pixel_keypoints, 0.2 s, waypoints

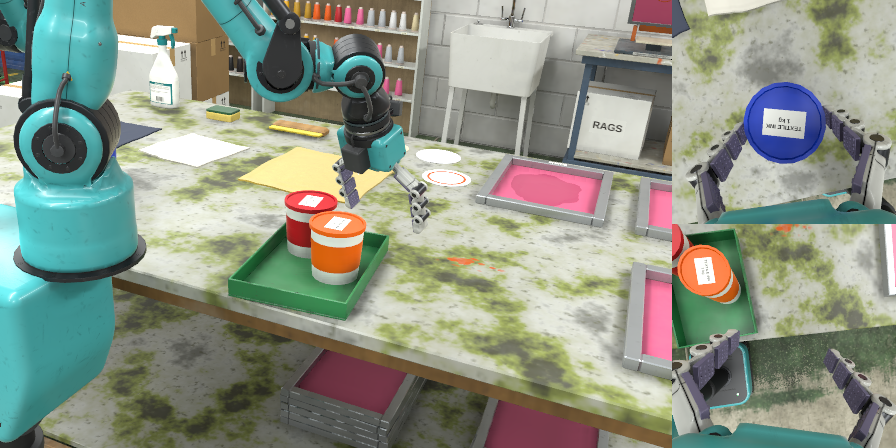R 76 -12 1069, 19 75 63, 76 30 -58, 116. L -544 -211 1574, 11 75 65, 88 23 -41, 104. Camera 634, 5 -91 -40

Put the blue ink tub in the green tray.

R537391498514469498586508498 L238286498276364500239350497
